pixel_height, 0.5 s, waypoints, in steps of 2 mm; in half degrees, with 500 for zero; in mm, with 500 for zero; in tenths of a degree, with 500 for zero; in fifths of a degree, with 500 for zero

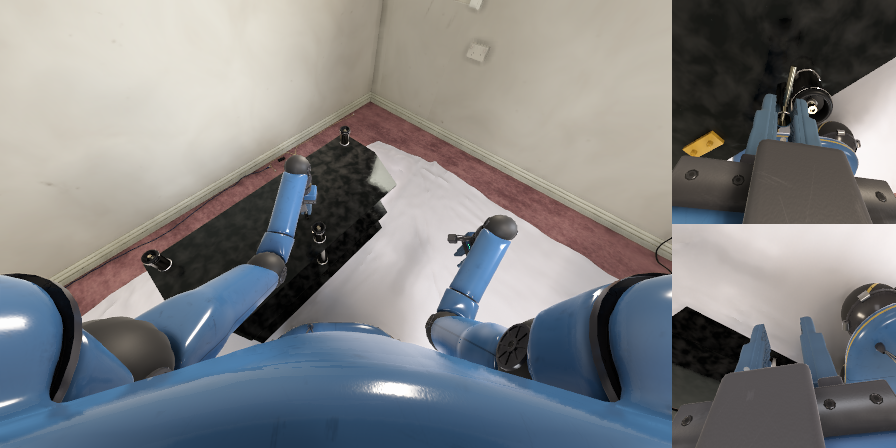R 450 755 313, 0 100 0, 0 0 -100, 32. L -116 714 502, 0 100 0, 100 0 -6, 17. Base. Head 0 58. Camera 1318, 0 85 52, 100 0 0

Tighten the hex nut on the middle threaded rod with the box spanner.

R460258281500500500500 L305209302500500500483 B474587387 E500500
